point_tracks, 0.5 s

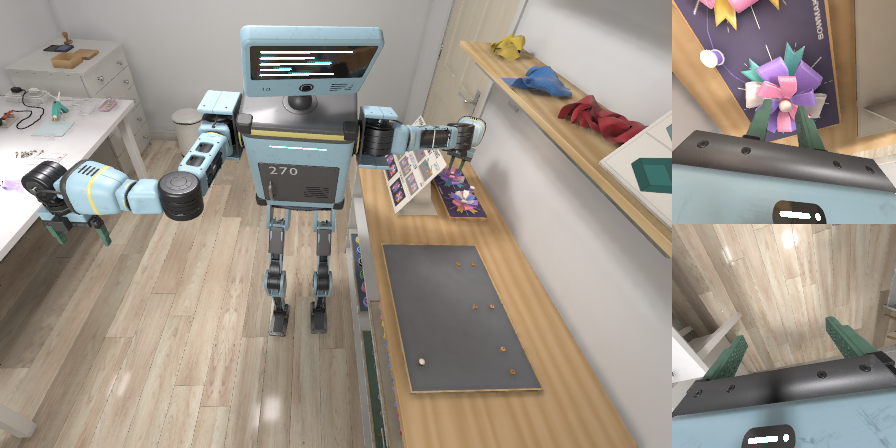R -705 45 948, -8 72 69, 100 5 6, 110. L 571 -264 1626, -8 72 69, -87 -39 31, 34. Base. Camera 969, 8 -72 -69
0: (63.6, 206.7, 0.865)
1: (59.5, 237.8, 0.943)
2: (107.9, 240.1, 0.952)
10: (462.0, 146.3, 1.544)
11: (448.2, 166.2, 1.635)
12: (459.0, 170.0, 1.618)
base: (0.000, 0.000, 0.000)

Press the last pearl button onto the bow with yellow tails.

0: (63.5, 206.9, 0.865)
1: (59.4, 238.0, 0.943)
2: (107.8, 240.2, 0.952)
10: (472.6, 155.3, 1.453)
11: (457.3, 175.9, 1.544)
12: (468.9, 180.0, 1.528)
